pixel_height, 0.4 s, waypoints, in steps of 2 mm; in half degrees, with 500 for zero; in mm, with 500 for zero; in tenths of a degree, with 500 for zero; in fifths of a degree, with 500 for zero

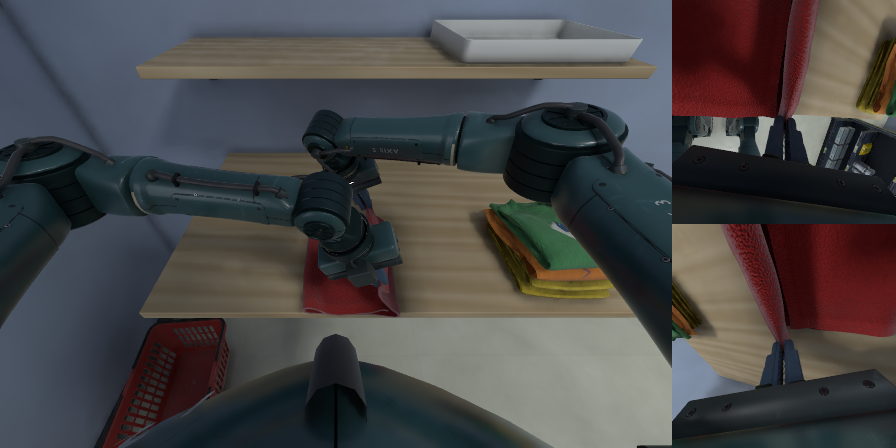R 66 384 450, 40 89 23, -91 41 -1, 4. L 73 382 251, 42 90 14, 91 -42 -1, 4. Base. Head 0 45. Camera 1260, 0 71 71, 100 0 0

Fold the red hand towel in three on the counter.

R364202438500500500496 L378277439500500500496 B500539500
